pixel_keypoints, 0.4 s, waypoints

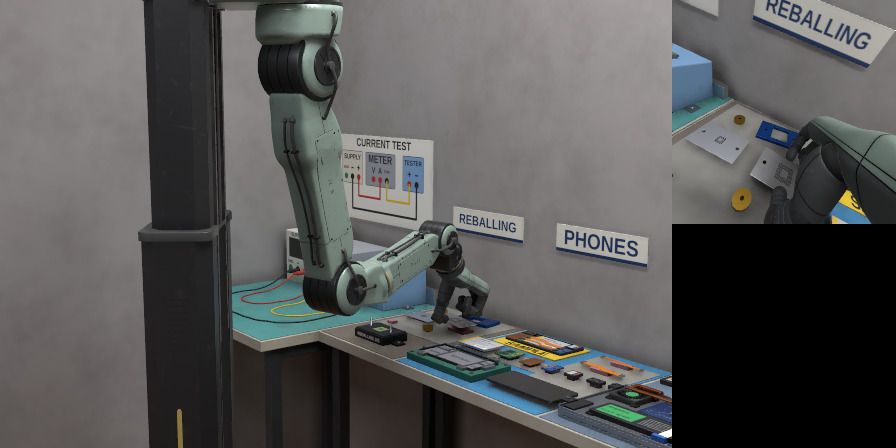R 273 224 2124, -14 93 35, 82 -9 56, 28, tips 22 24 130, 22 88 131, 8 53 78, -13 51 69. Base. Camera 578, -1 -99 -16

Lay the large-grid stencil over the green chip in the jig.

R591561490577635490589633486t500505498i501495499m500500501r500500500 B500500500
